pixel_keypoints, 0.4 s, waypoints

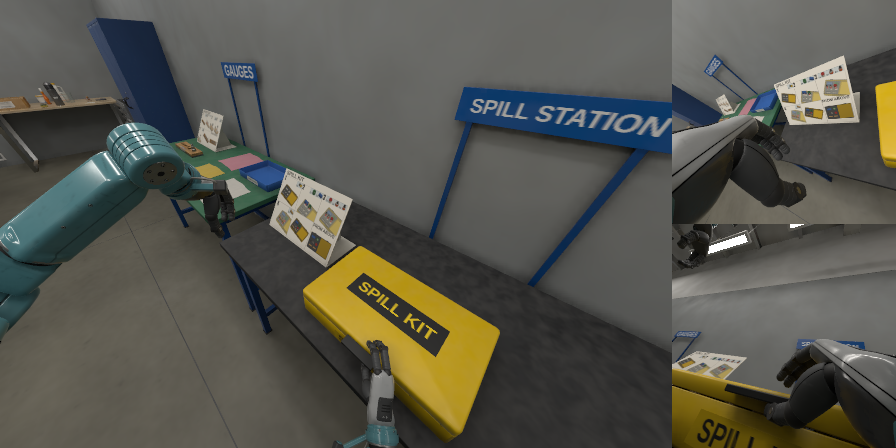R 82 326 565, -13 -32 94, 33 -91 -26, 35, tips 15 21 124, 21 71 125, 4 72 126. L -256 -1 515, 0 80 60, 8 60 -80, 47, tips 15 -16 124, 21 -77 125, 4 -78 125. Base. Camera 702, 0 -80 -60

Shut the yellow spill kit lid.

R547769507527703504534682508t501506499i500500500 L370425500384513494393485505t500501500i500500500m500500500 B500500500
